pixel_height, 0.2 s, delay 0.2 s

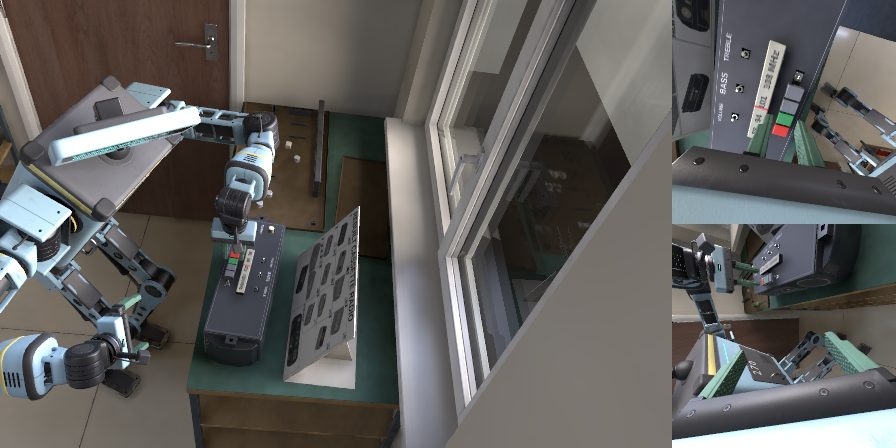R -301 1229 731, 26 52 81, 17 80 -57, 108. L -113 1294 1001, -1 100 0, -100 -1 2, 31. Base. Camera 1461, 10 75 66, 99 -13 0

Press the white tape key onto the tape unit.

R138322232 L245227158500474500503 B500500500
